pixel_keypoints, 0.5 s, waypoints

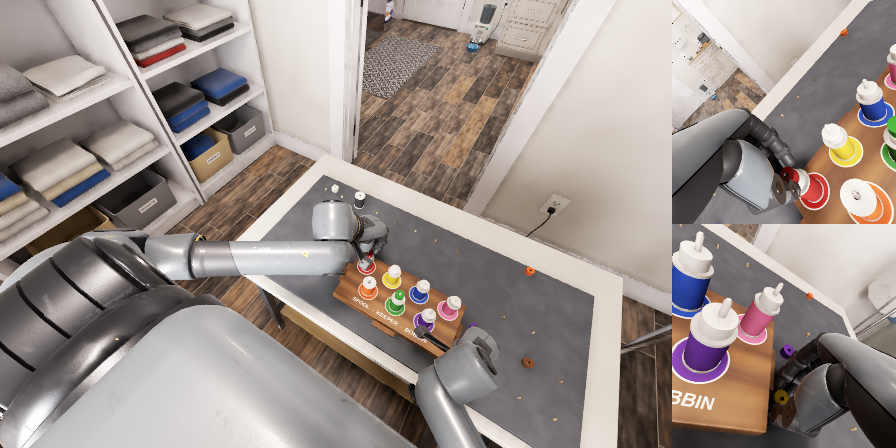R 281 291 650, 0 61 79, 81 -47 36, 16, tips 17 31 124, 25 64 125, 6 64 125, -13 40 67. L 84 68 714, 0 60 80, -76 52 -39, 16, tips 17 -30 124, 25 -62 125, 6 -62 125, -14 -43 56. Camera 723, 0 -61 -80

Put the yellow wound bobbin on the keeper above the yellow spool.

R643665500618693504625684495t501510497i500494499m500495498r500500497 L537497502524549496540530508t500510500i501490500m500489500r500503507
